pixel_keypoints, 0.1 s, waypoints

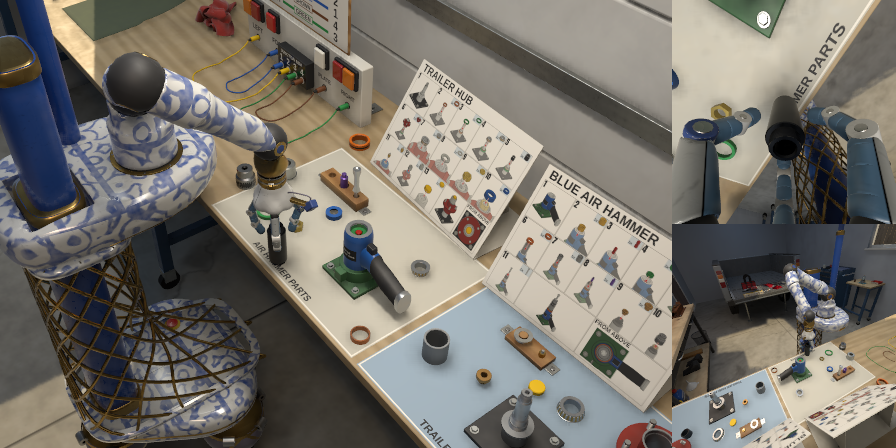R -131 21 1665, 1 73 68, -82 39 -41, 61, tips 0 -38 146, 33 19 146, -33 19 146. Base. Camera 1231, 0 -73 -68

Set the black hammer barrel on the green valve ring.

R437451501450505497430520504t500513500i489493500m511493500 B500500500
